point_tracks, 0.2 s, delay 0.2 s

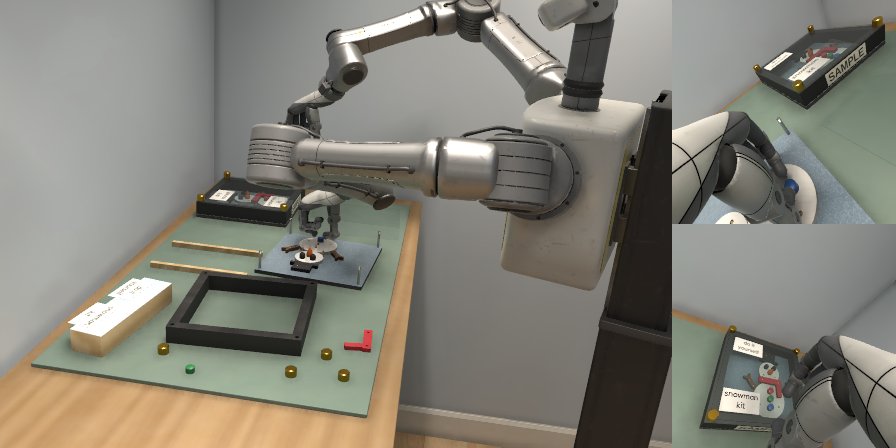R -82 -193 1725, -6 94 35, -83 -24 51, 14, tips 16 29 122, 18 72 124, 6 47 80, -11 44 71. L -37 29 1623, -1 89 45, 91 19 -36, 4, tips 17 -36 122, 18 -66 123, 7 -47 79, -11 -44 71. Base. Camera 635, 6 -93 -35
0: (303.9, 95.4, 1.683)
1: (307.5, 145.6, 1.716)
2: (296.2, 143.0, 1.734)
3: (0.016, 0.029, 0.122)
4: (0.018, 0.072, 0.124)
5: (0.006, 0.047, 0.080)
6: (-0.011, 0.044, 0.071)
10: (319.1, 188.1, 1.568)
11: (323.8, 236.7, 1.618)
12: (314.3, 234.6, 1.627)
13: (0.017, -0.036, 0.122)
14: (0.018, -0.066, 0.123)
15: (0.007, -0.047, 0.079)
16: (-0.011, -0.044, 0.071)
base: (0.000, 0.000, 0.000)

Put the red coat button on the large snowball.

0: (299.4, 93.9, 1.768)
1: (303.2, 141.6, 1.803)
2: (292.7, 139.1, 1.821)
5: (0.006, 0.047, 0.079)
6: (-0.011, 0.044, 0.070)
10: (305.8, 176.8, 1.543)
11: (312.2, 227.1, 1.590)
12: (298.4, 224.4, 1.600)
13: (0.016, -0.029, 0.122)
14: (0.017, -0.072, 0.123)
15: (0.007, -0.047, 0.080)
